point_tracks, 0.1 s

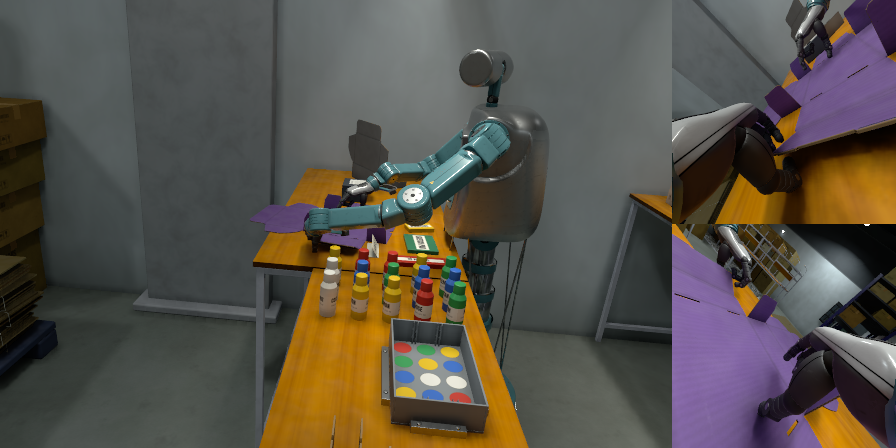R 47 -42 1953, -37 90 21, -87 -25 -42, 50, tips 15 2 124, 15 92 125, 6 44 74. L -80 70 1694, -14 76 64, 20 65 -73, 16, tips 17 -25 106, 17 -68 107, 6 -44 74. Base. Camera 658, 6 -94 -34
0: (358.9, 183.5, 1.927)
1: (354.9, 214.4, 1.968)
2: (339.3, 209.7, 1.938)
3: (0.015, 0.002, 0.124)
4: (0.015, 0.092, 0.125)
5: (0.006, 0.044, 0.074)
10: (315.2, 216.5, 1.617)
11: (312.0, 247.5, 1.681)
12: (310.2, 240.2, 1.707)
13: (0.017, -0.025, 0.106)
14: (0.017, -0.068, 0.107)
15: (0.006, -0.044, 0.074)
base: (0.000, 0.000, 0.000)

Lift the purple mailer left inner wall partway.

0: (359.0, 186.0, 1.931)
1: (354.9, 217.0, 1.972)
2: (339.0, 211.9, 1.941)
3: (0.018, 0.001, 0.124)
4: (0.015, 0.091, 0.125)
10: (316.4, 208.4, 1.621)
11: (313.3, 240.0, 1.683)
12: (311.5, 233.0, 1.710)
15: (0.006, -0.044, 0.075)
